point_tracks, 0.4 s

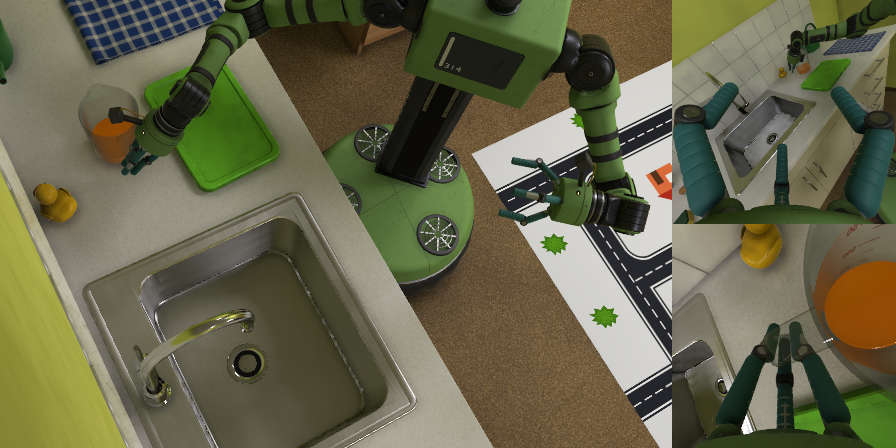R -428 -118 1673, -65 55 53, -49 -83 25, 16. L 317 -67 1492, -98 -21 1, 20 -91 36, 102. Camera 2550, 14 -36 -92
0: (159.1, 131.1, 1.609)
1: (132.1, 173.3, 1.669)
2: (124.7, 159.3, 1.678)
10: (570.3, 200.9, 1.490)
11: (510.8, 158.0, 1.514)
12: (502.3, 217.0, 1.470)

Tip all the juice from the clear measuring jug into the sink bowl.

0: (178.1, 131.0, 1.569)
1: (152.3, 175.9, 1.628)
2: (146.4, 168.7, 1.632)
10: (570.4, 200.8, 1.490)
11: (510.9, 157.9, 1.514)
12: (502.4, 216.9, 1.470)
